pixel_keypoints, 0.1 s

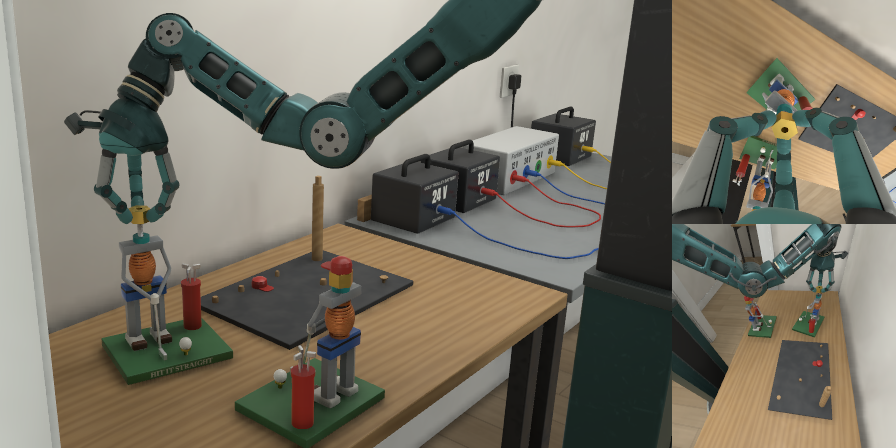R -283 -18 1163, -2 94 35, 70 -23 68, 24, tips 0 -20 152, 18 10 151, -18 10 152. Camera 606, 2 -94 -34

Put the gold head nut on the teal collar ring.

R299363502295488506312481498t500507497i491495496m509495496
